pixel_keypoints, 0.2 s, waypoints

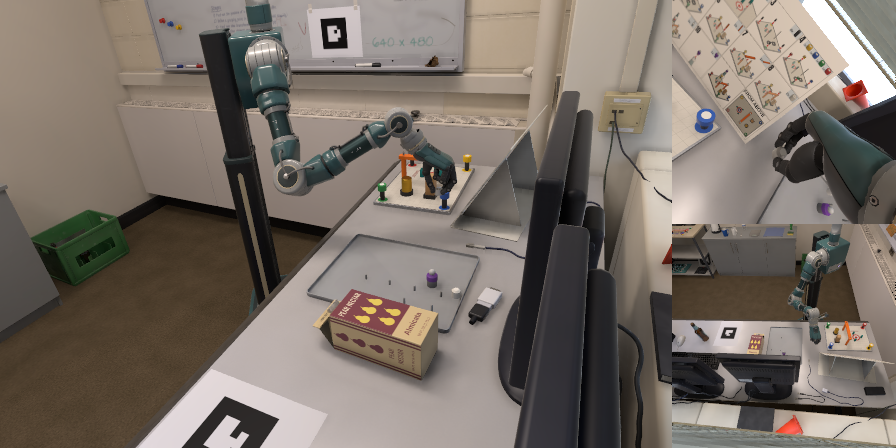R 284 -98 1213, 9 87 48, 97 2 -23, 11, tips 15 33 124, 24 60 125, 6 59 125, -10 43 56, -22 41 51. Base. Camera 1420, -10 -87 -49

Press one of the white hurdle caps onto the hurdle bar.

R603368536600429532606427538t502516495i498491497m500493497r500500500l500500500 B500500500
